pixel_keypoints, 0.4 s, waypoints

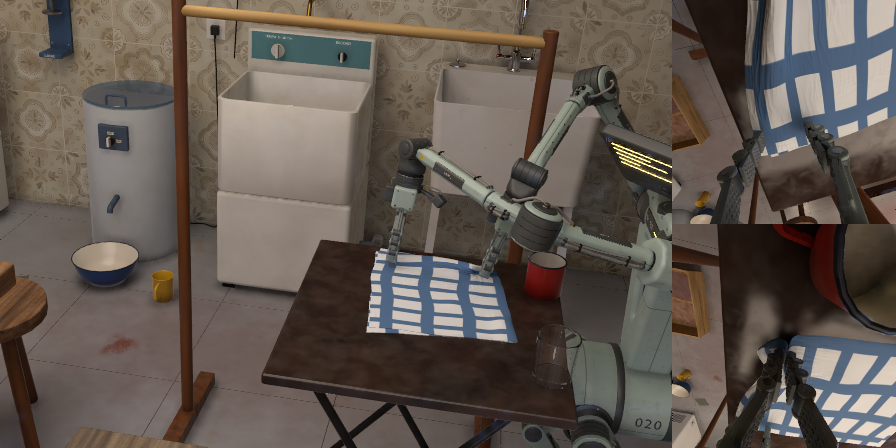R 337 100 1886, -29 85 44, -17 41 -90, 4. L 133 60 1940, -18 93 33, -16 31 -94, 60. Camera 1664, 6 -91 -42

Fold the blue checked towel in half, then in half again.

R668500501648562502648572499 L566472493554551503558531498
